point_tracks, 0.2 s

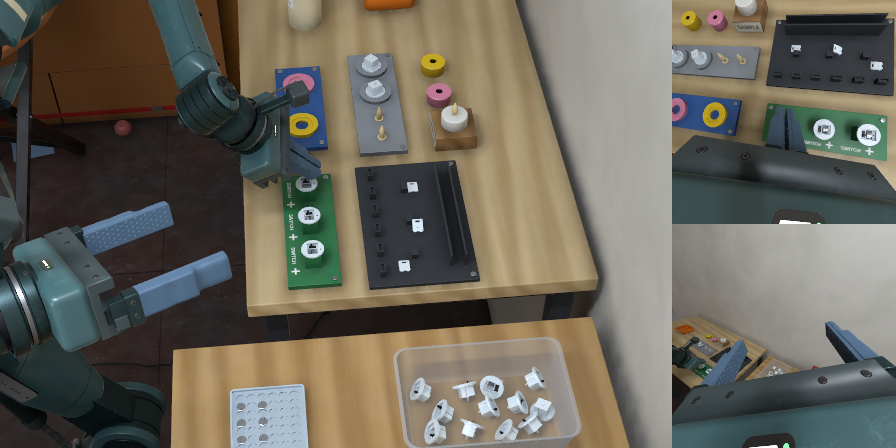R -120 14 884, 86 -35 37, 49 33 -81, 110. L -35 -76 1517, 58 34 74, 3 90 -44, 2. Base. Camera 1946, -3 -67 -75
0: (36.8, 298.0, 0.840)
1: (153.4, 214.6, 0.937)
2: (215.4, 270.9, 0.832)
10: (252.6, 131.3, 1.429)
11: (309.4, 174.0, 1.512)
12: (309.1, 159.8, 1.522)
base: (0.000, 0.000, 0.000)

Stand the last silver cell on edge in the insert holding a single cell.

0: (36.9, 297.9, 0.839)
1: (153.4, 214.5, 0.937)
2: (215.4, 270.8, 0.832)
10: (252.3, 136.3, 1.428)
11: (308.4, 175.7, 1.515)
12: (307.4, 162.8, 1.523)
